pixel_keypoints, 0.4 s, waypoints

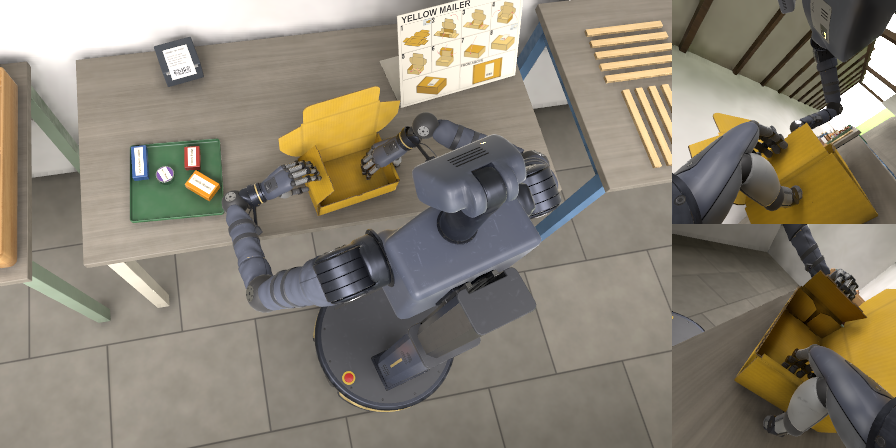R 139 -163 1692, -10 34 93, -93 30 -21, 73, tips 15 3 124, 21 91 125, 4 91 125, -13 91 122, -27 92 108. L -72 -117 1572, 81 -13 57, -47 44 77, 58, tips 15 -10 124, 21 -83 126, 4 -83 125, -12 -83 122, -28 -85 109. Base. Camera 1534, 6 -35 -94

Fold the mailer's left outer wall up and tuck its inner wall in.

R551395505560414504529428504t500501500i500501500m499502502r500500500l500500500 L442438495467448503484426504t500499500i500500499m500499500r500502500l500502500 B500500500
